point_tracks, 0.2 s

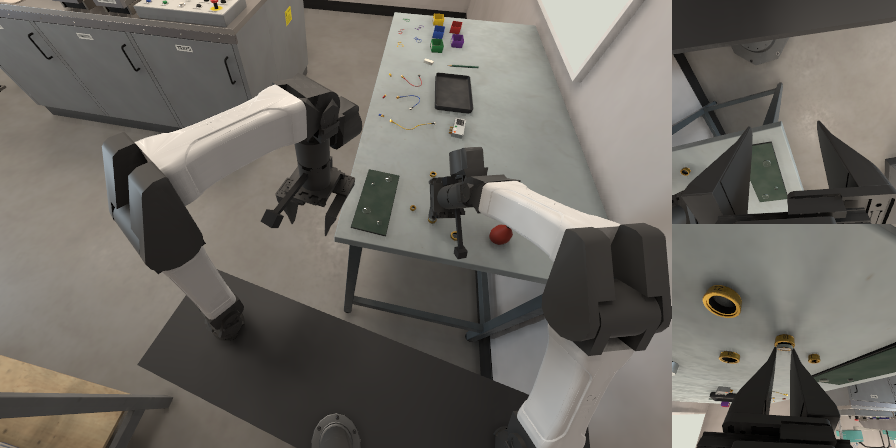R 272 -22 751, -5 -2 100, -100 3 -5, 17. L -55 2 560, 0 57 82, -92 -32 23, 75. Camera 1493, 0 -54 -84
0: (454.1, 214.4, 0.631)
1: (439.6, 214.7, 0.752)
2: (426.6, 215.1, 0.750)
10: (302.3, 183.7, 0.461)
11: (288.0, 216.7, 0.571)
12: (329.3, 231.4, 0.549)

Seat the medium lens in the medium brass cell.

0: (454.2, 214.5, 0.631)
1: (442.3, 214.7, 0.752)
2: (423.9, 215.3, 0.749)
10: (302.3, 183.7, 0.461)
11: (288.0, 216.7, 0.571)
12: (329.4, 231.3, 0.549)
